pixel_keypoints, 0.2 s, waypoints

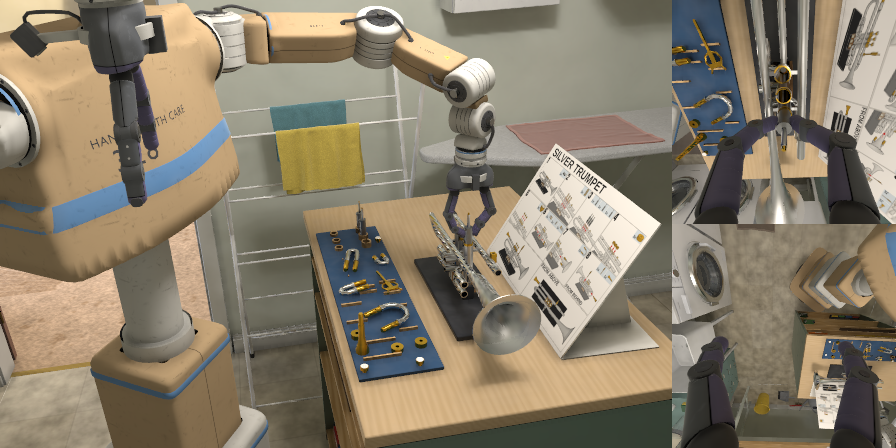R -187 -62 634, 6 89 44, -17 -43 89, 126, tips 0 -74 146, 0 74 147. L 268 13 1321, 6 90 44, 99 -12 11, 9, tips 0 13 145, 0 -12 145. Base. Camera 784, -6 -89 -44

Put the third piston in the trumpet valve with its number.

R283217500 L632432503634513503625514503t500474486i500536476 B500500500
